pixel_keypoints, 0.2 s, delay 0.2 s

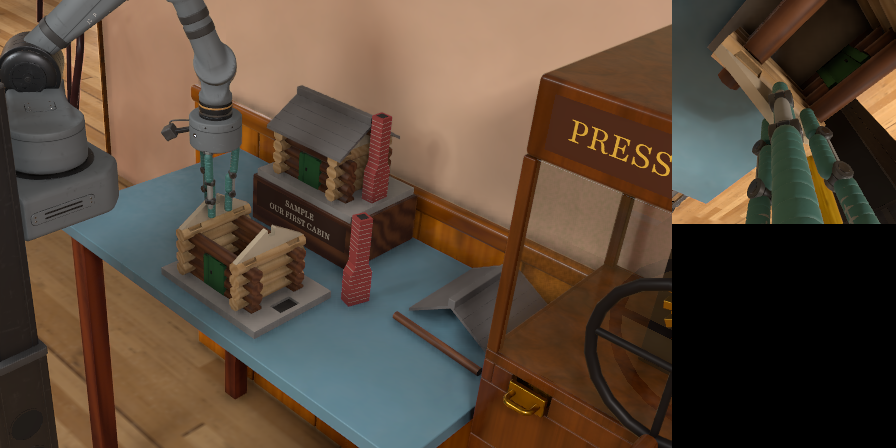R -242 -38 1732, -7 86 50, 72 39 -58, 33. Base. Camera 997, 7 -86 -50

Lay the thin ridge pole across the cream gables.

R380362487 B500500500
